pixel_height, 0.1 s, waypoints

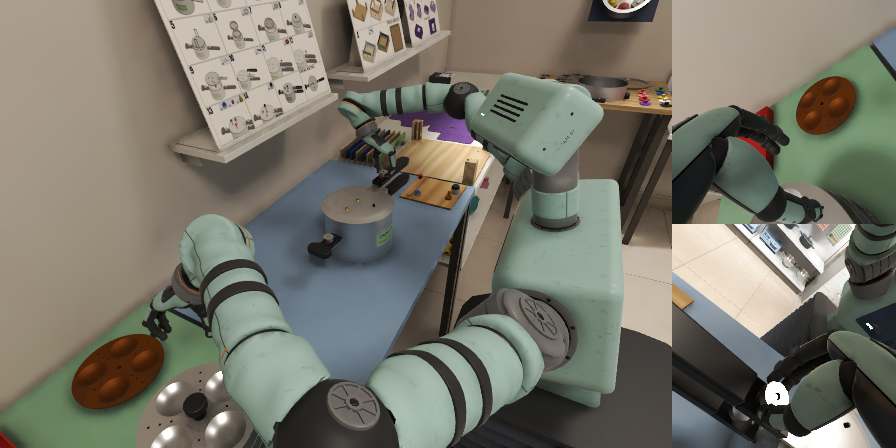R 114 515 1022, 0 100 0, 75 0 -66, 19, tips 13 21 104, 21 51 105, 6 53 106. L -261 468 409, 0 100 0, 100 0 -9, 59, tips 12 -4 104, 18 -75 105, 3 -76 105. Base. Camera 685, -3 56 83, 100 5 0

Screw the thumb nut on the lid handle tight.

R384170171499553501485t501512497i499494498m500494498 L186330217500500500501t500500500i500500500m500500500 B501501500
